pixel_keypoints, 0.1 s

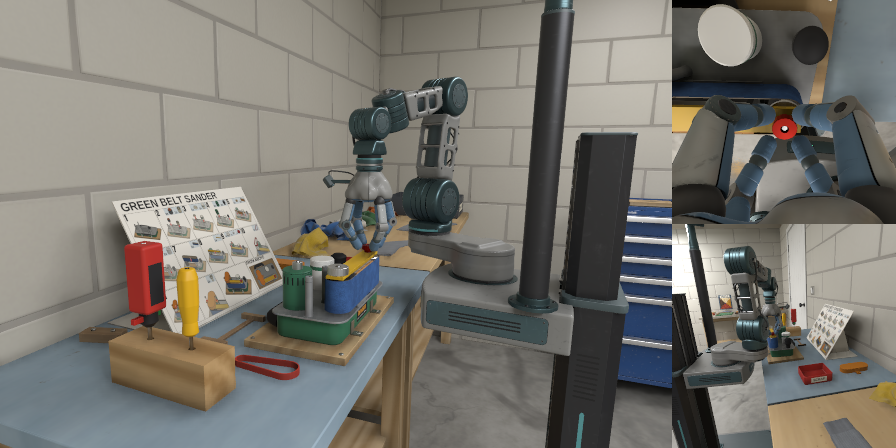R 73 40 996, 0 99 17, 91 -7 42, 33, tips 0 -26 157, 26 0 157, 0 26 157, -25 0 158. Base. Camera 370, 1 -99 -17

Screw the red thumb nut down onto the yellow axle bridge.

R532446500523526500539523500t500503500i496500500m500496500r504500500 B500500500
